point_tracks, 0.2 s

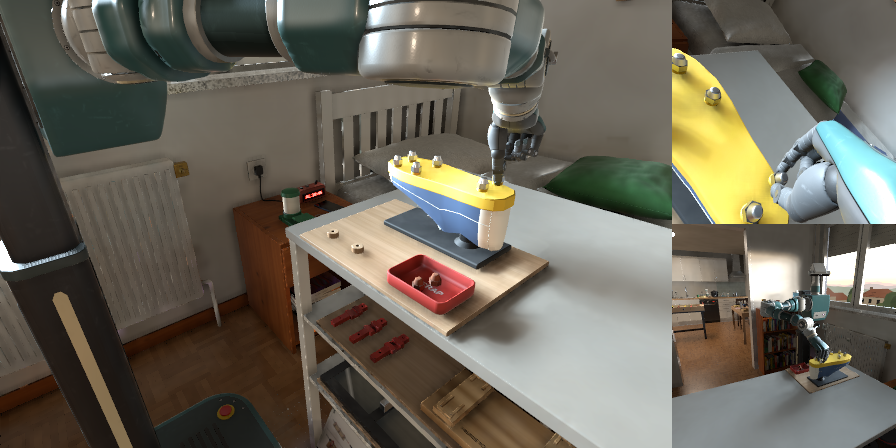R 287 -87 678, 3 89 45, 54 -40 74, 3, tips 14 35 123, 16 61 125, 6 44 67, -10 40 59, -21 40 54. Base. Camera 397, -4 -89 -45
0: (509.7, 103.4, 0.623)
1: (496.2, 175.6, 0.669)
2: (499.0, 171.7, 0.686)
3: (0.014, 0.035, 0.123)
4: (0.016, 0.061, 0.125)
5: (0.006, 0.044, 0.067)
6: (-0.010, 0.040, 0.059)
7: (-0.021, 0.040, 0.054)
base: (0.000, 0.000, 0.000)

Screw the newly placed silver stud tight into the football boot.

0: (510.0, 103.5, 0.622)
1: (494.9, 175.2, 0.671)
2: (501.0, 172.5, 0.682)
3: (0.019, 0.064, 0.110)
4: (0.022, 0.030, 0.109)
5: (0.006, 0.044, 0.064)
6: (-0.010, 0.041, 0.057)
7: (-0.021, 0.041, 0.052)
